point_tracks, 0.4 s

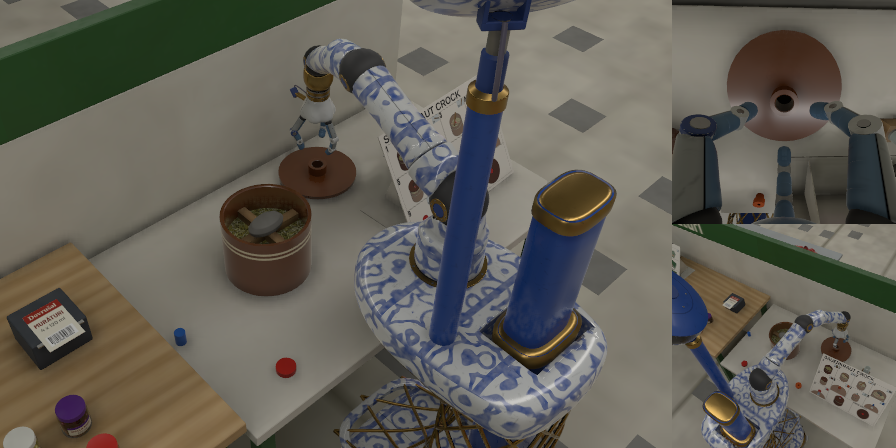R -49 -216 2061, -3 72 70, 97 -15 20, 68, tips 0 -42 147, 36 20 146, -36 21 146. Base. Camera 1381, 2 -72 -69
0: (316.9, 104.3, 1.978)
1: (300.2, 143.7, 2.053)
2: (332.4, 139.4, 2.070)
3: (0.000, -0.042, 0.147)
4: (0.036, 0.020, 0.146)
5: (-0.036, 0.021, 0.146)
base: (0.000, 0.000, 0.000)

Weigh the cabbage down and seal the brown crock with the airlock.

0: (316.8, 108.6, 1.991)
1: (300.1, 148.0, 2.065)
2: (332.1, 143.8, 2.082)
4: (0.036, 0.021, 0.146)
5: (-0.037, 0.021, 0.146)
